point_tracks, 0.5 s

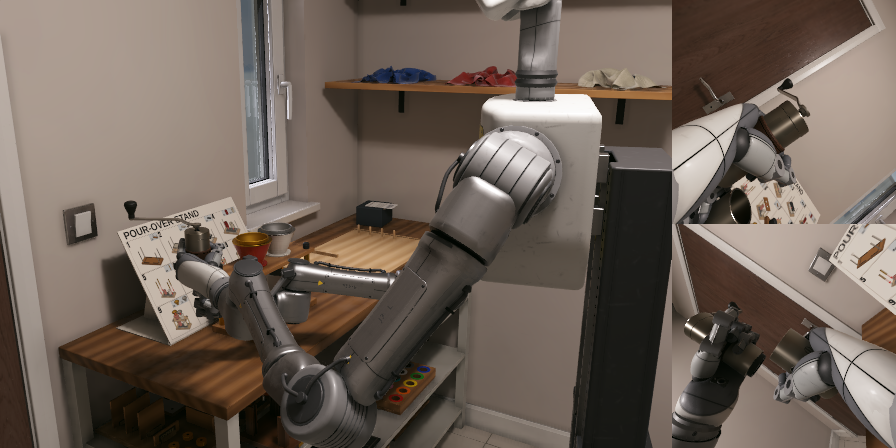R -274 165 1308, -40 12 -91, -90 -25 36, 0, tips 20 49 119, 22 47 95, 6 35 87, -9 32 84. L -274 39 1326, -4 -47 88, 98 13 11, 0, tips 18 -41 121, 22 -46 100, 6 -33 91, -9 -28 80. Base. Camera 1564, -1 -96 -27
0: (232.2, 291.5, 1.417)
1: (204.2, 305.9, 1.304)
2: (196.1, 303.0, 1.311)
3: (0.020, 0.049, 0.119)
4: (0.022, 0.047, 0.095)
5: (0.006, 0.035, 0.087)
6: (-0.009, 0.032, 0.084)
10: (192.8, 273.1, 1.220)
11: (207.0, 242.5, 1.327)
12: (197.2, 241.2, 1.324)
13: (0.018, -0.041, 0.121)
14: (0.022, -0.046, 0.100)
15: (0.006, -0.033, 0.091)
16: (-0.009, -0.028, 0.080)
base: (0.000, 0.000, 0.000)

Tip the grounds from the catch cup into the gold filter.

0: (246.5, 253.0, 1.479)
1: (219.1, 264.9, 1.369)
2: (211.5, 262.1, 1.376)
3: (0.028, 0.086, 0.098)
4: (0.022, 0.046, 0.059)
5: (0.007, 0.047, 0.056)
6: (-0.011, 0.045, 0.052)
10: (192.9, 272.6, 1.220)
11: (207.1, 242.2, 1.327)
12: (197.3, 240.9, 1.325)
13: (0.028, -0.086, 0.098)
14: (0.022, -0.048, 0.057)
15: (0.005, -0.044, 0.057)
16: (-0.009, -0.045, 0.051)
